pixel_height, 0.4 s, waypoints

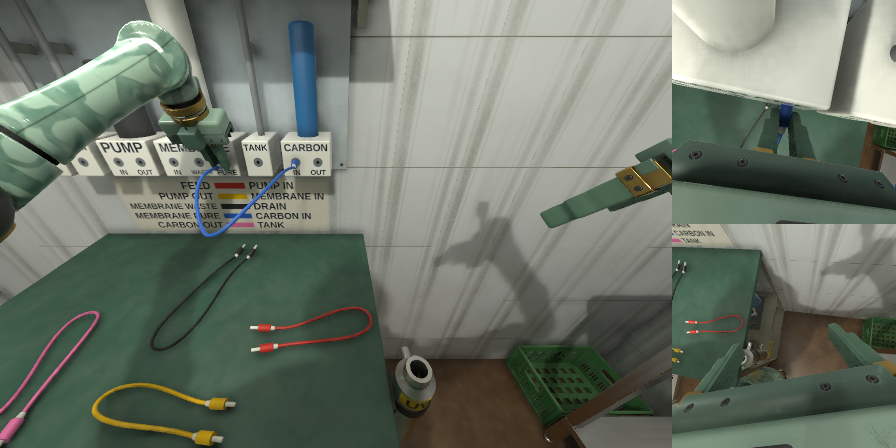R 307 130 238, -20 83 52, 94 1 34, 110. L -264 163 505, 0 90 44, 100 0 -1, 13. Base. Head 0 33. Camera 455, 0 54 84, 100 0 0

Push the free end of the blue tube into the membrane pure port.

R584206322499500500500 L221163289501500500487 B501500499
